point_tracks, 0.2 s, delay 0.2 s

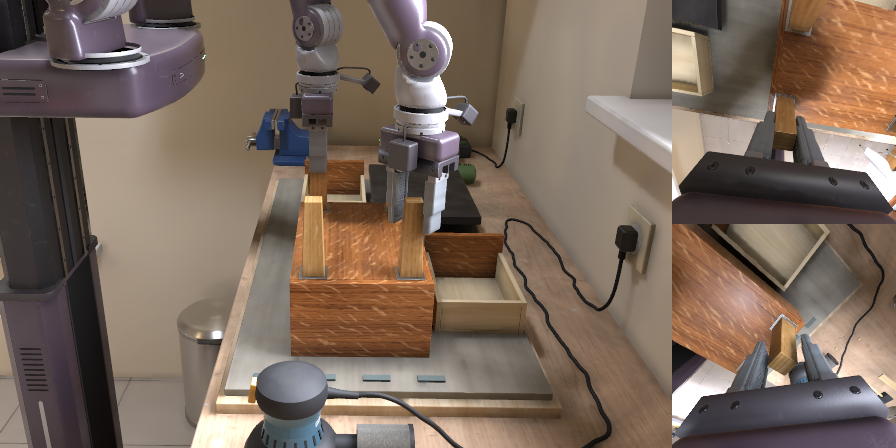R 106 -9 926, -2 92 39, 76 26 -60, 47. L -30 -106 1157, -1 92 39, -1 39 -92, 28. Base. Camera 589, 1 -92 -39
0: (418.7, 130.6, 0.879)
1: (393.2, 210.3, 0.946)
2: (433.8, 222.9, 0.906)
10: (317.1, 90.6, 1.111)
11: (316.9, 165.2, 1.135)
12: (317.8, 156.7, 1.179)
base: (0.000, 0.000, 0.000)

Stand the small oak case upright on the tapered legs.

0: (417.8, 130.2, 0.879)
1: (402.6, 215.9, 0.925)
2: (422.3, 216.5, 0.924)
10: (316.7, 90.5, 1.111)
11: (316.6, 162.5, 1.148)
12: (317.2, 158.9, 1.167)
